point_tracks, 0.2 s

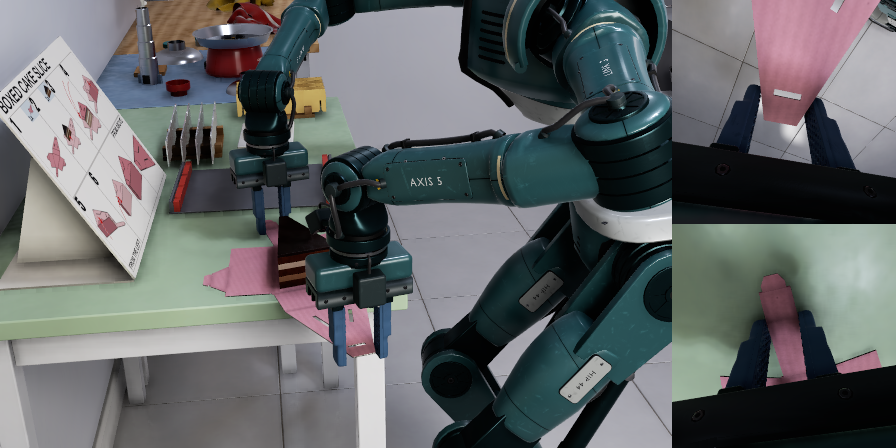R -97 0 1395, 3 92 39, 95 -15 28, 26. L 28 144 1042, 3 92 39, 95 -15 27, 39. Base. Camera 555, -4 -92 -39
0: (267.1, 148.7, 1.348)
1: (257.3, 225.2, 1.388)
2: (286.2, 220.7, 1.401)
10: (357.6, 254.0, 0.995)
11: (383.4, 343.7, 1.050)
12: (335.0, 353.2, 1.034)
base: (0.000, 0.000, 0.000)

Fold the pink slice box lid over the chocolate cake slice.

0: (266.0, 149.1, 1.347)
1: (257.1, 225.9, 1.386)
2: (284.6, 220.8, 1.401)
10: (372.4, 231.5, 0.996)
11: (397.1, 322.1, 1.052)
12: (351.6, 332.4, 1.034)
